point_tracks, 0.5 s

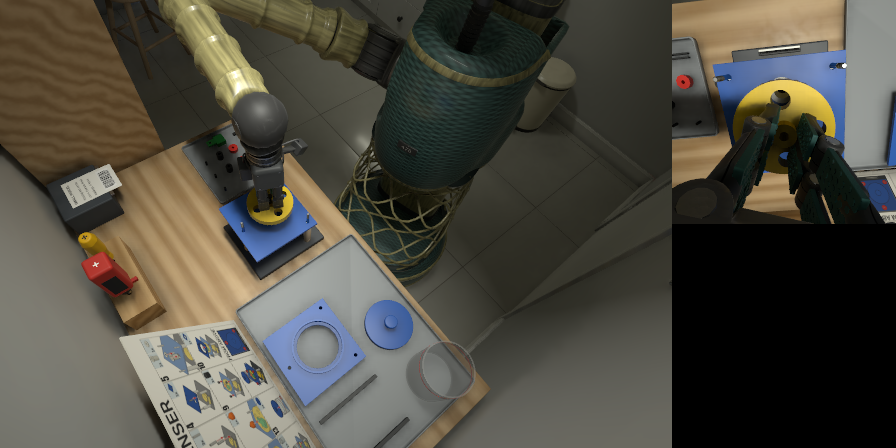R -141 -58 808, -9 46 88, 26 87 -43, 20. Camera 879, 9 -47 -88
0: (264.3, 161.5, 0.703)
1: (266.7, 187.9, 0.817)
2: (270.2, 203.7, 0.800)

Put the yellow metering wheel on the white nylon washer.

0: (264.8, 165.6, 0.714)
1: (267.9, 194.9, 0.824)
2: (269.7, 202.7, 0.816)
